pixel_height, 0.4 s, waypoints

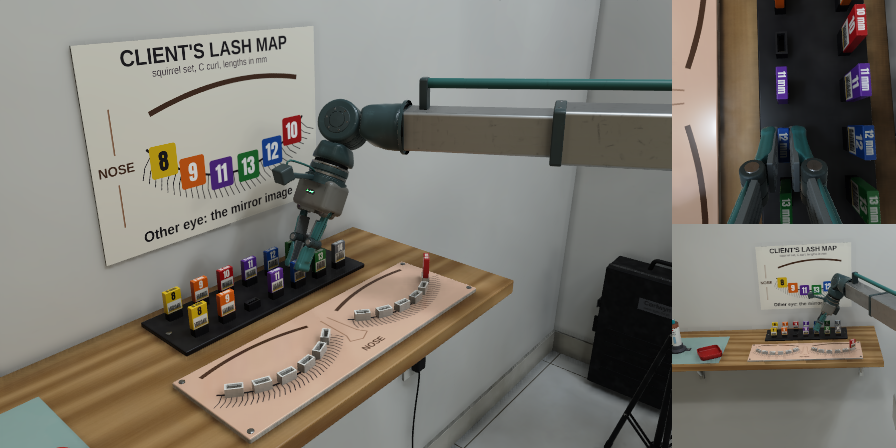R -63 416 883, -33 88 -35, -73 0 68, 8. Camera 461, 0 37 93, 100 1 0

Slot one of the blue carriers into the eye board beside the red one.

R298254054500500500492
